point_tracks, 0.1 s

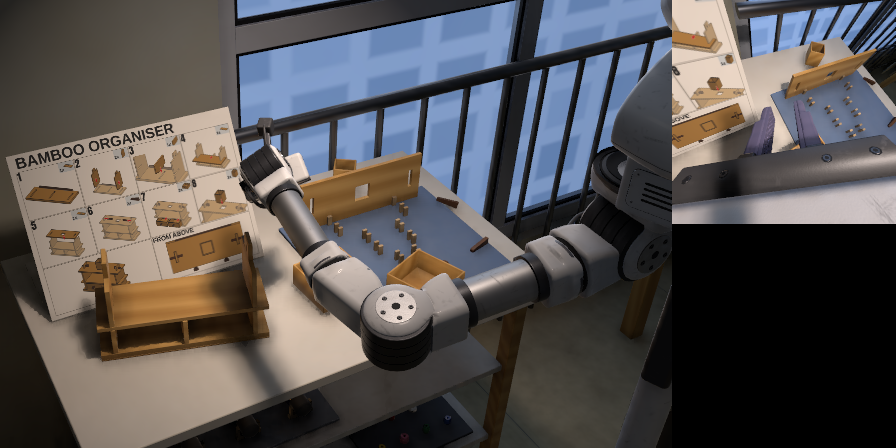R -99 -74 1603, 5 4 100, 93 -36 -3, 26. Base. Camera 1081, 3 -82 -58
0: (272.4, 175.8, 1.484)
1: (268.4, 186.6, 1.604)
2: (292.0, 177.4, 1.603)
base: (0.000, 0.000, 0.000)

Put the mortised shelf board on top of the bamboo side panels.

0: (274.1, 170.5, 1.482)
1: (270.8, 183.2, 1.602)
2: (294.8, 175.0, 1.601)
